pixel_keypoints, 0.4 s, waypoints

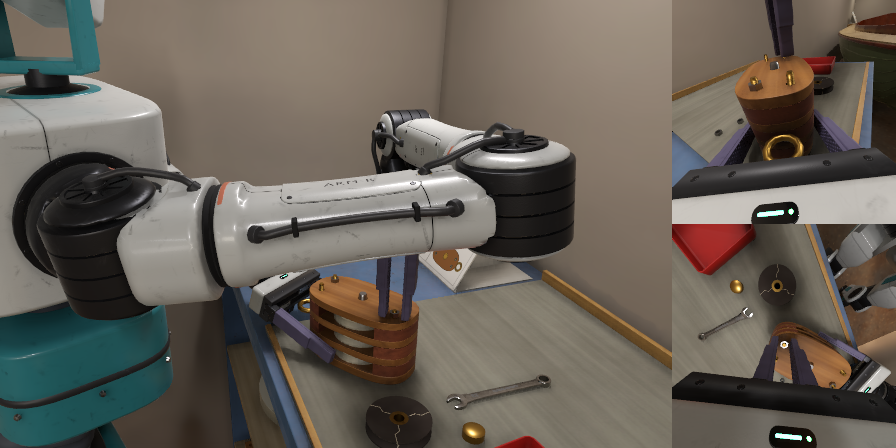R 87 123 807, -1 92 38, -96 -12 26, 22. L 18 188 912, 76 51 -40, -60 30 -74, 98. Base. Camera 552, 1 -93 -38

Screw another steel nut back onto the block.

R562512500566625503550622497 L457607500490691504529646497
